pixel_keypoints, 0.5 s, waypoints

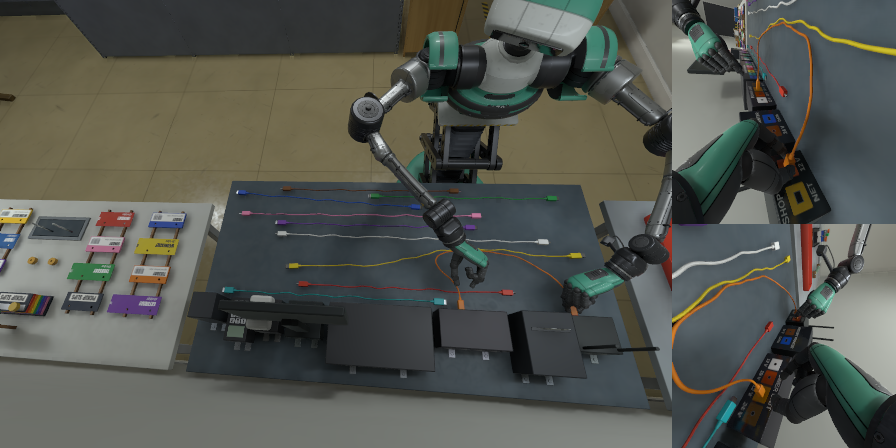R 354 161 821, -5 94 34, 99 8 -8, 14, tips 15 27 124, 15 67 126, 7 44 74, -10 40 66, -21 39 59. L 651 232 817, 3 93 37, 99 3 -15, 2, tips 16 -35 123, 17 -60 126, 6 -45 63, -10 -43 56, -22 -42 51. Base. Camera 939, -8 -41 -91

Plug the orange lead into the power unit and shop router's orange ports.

R636527500623586500632588501t500501500i500500500m500500499r500500500l500500500 L749571499743628497730628499t500501500i500499500m500500500r500501500l500500500 B500500500
